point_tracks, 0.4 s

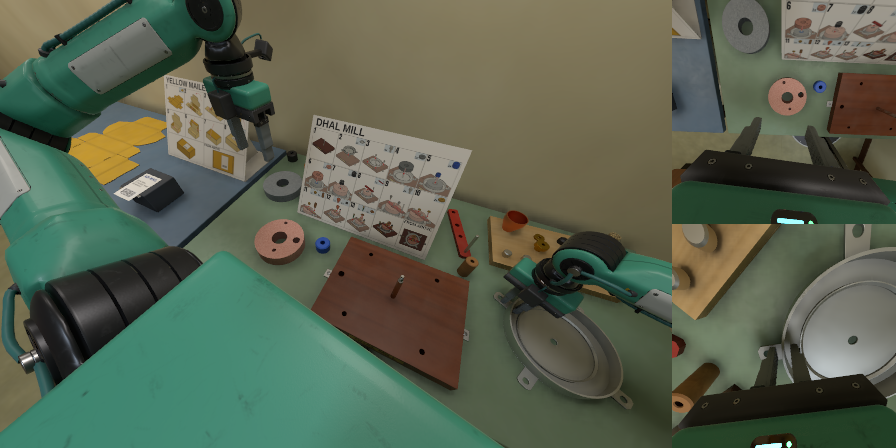R 425 191 538, 0 65 76, 58 62 -53, 19. L -164 -153 453, 0 65 76, 83 43 -36, 65. Base. Camera 551, 0 -64 -76
0: (548.1, 280.0, 0.446)
1: (503.9, 296.1, 0.548)
2: (520.3, 309.4, 0.527)
10: (233.3, 80.1, 0.362)
11: (269.0, 153.9, 0.438)
12: (239.6, 141.1, 0.468)
base: (0.000, 0.000, 0.000)

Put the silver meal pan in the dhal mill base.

0: (548.2, 280.5, 0.446)
1: (507.7, 299.3, 0.543)
2: (516.1, 306.2, 0.533)
10: (233.4, 80.2, 0.362)
11: (269.1, 153.9, 0.438)
12: (239.7, 141.1, 0.469)
